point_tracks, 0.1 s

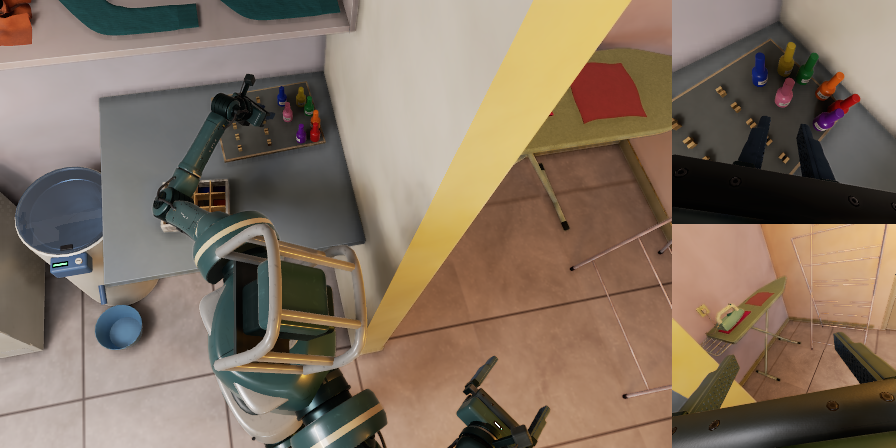R 325 295 934, 63 -46 62, 70 68 -21, 110. L -213 -341 1575, 40 -13 91, 77 59 -25, 32. Base. Camera 1433, 6 -42 -91
0: (485.5, 434.6, 0.859)
1: (487.9, 360.3, 0.947)
2: (543.9, 414.2, 0.920)
10: (243.0, 108.2, 1.466)
11: (271.3, 115.5, 1.568)
12: (258.7, 106.2, 1.581)
base: (0.000, 0.000, 0.000)

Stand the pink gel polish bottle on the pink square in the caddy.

0: (485.7, 434.5, 0.859)
1: (488.2, 360.3, 0.947)
2: (544.1, 414.3, 0.920)
10: (252.0, 98.2, 1.492)
11: (281.5, 106.5, 1.589)
12: (270.4, 96.3, 1.603)
